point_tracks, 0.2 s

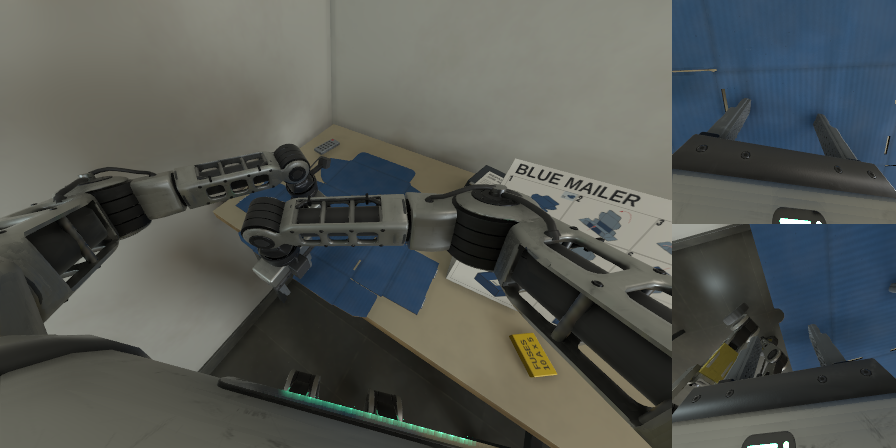R -89 115 499, 6 56 83, 57 -70 43, 66. L -49 -20 624, 19 47 86, 65 59 -47, 89. Base. Head 12 52. Camera 1293, 0 -62 -78
0: (281.6, 249.9, 0.400)
1: (282.4, 290.7, 0.481)
2: (307.3, 259.7, 0.518)
10: (304.0, 189.9, 0.521)
11: (329.8, 227.5, 0.599)
12: (305.7, 204.9, 0.650)
base: (0.000, 0.000, 0.000)
head: (0.205, 0.901)

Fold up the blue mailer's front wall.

0: (283.2, 248.7, 0.405)
1: (283.8, 289.3, 0.486)
2: (308.0, 258.6, 0.523)
10: (303.9, 189.9, 0.523)
11: (329.4, 227.8, 0.600)
12: (305.3, 205.2, 0.651)
head: (0.206, 0.898)
